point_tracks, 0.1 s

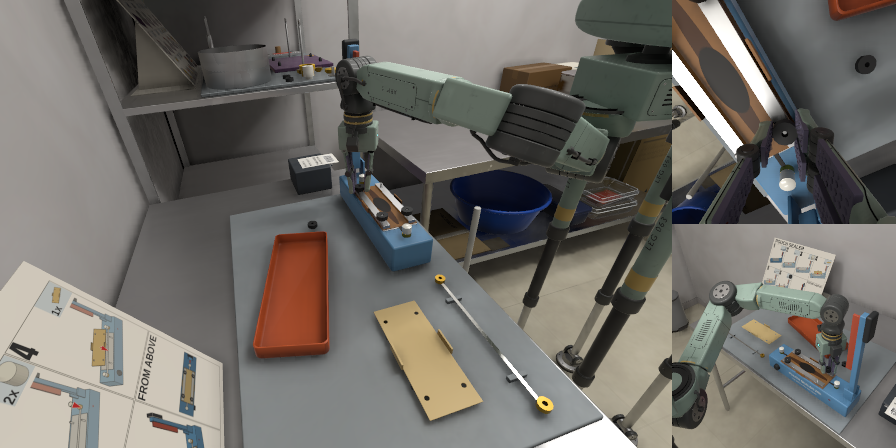R 58 -99 822, 6 83 55, -97 -7 22, 22. Base. Camera 1281, -6 -83 -55
0: (357.6, 134.5, 0.757)
1: (367.4, 182.9, 0.818)
2: (350.5, 182.1, 0.827)
base: (0.000, 0.000, 0.000)

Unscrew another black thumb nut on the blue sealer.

0: (357.1, 134.0, 0.757)
1: (362.5, 181.4, 0.824)
2: (354.5, 182.6, 0.821)
